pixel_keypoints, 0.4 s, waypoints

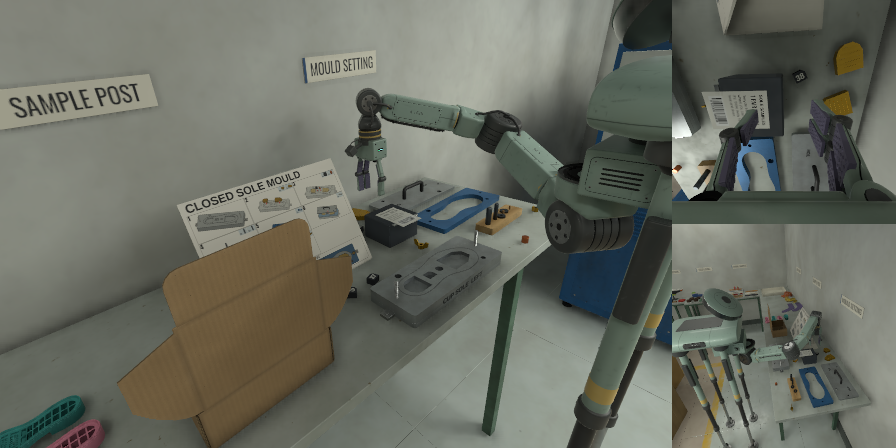R 109 -112 1062, 9 90 43, -58 -31 75, 66. Base. Camera 531, -9 -89 -44

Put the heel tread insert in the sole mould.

R509399574523457577503449565 B500500500
